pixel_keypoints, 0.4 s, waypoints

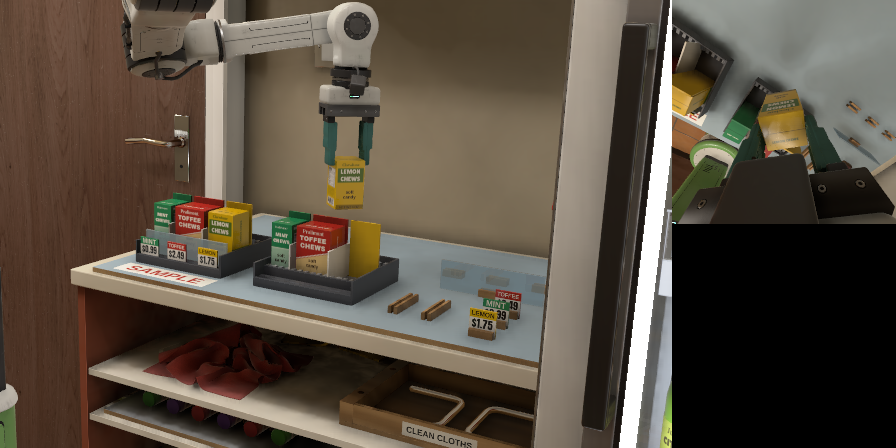R 19 -115 1553, -4 97 22, 95 -3 30, 51. Base. Camera 436, 4 -97 -22

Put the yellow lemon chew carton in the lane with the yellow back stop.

R522281444498389454538393435 B500500500
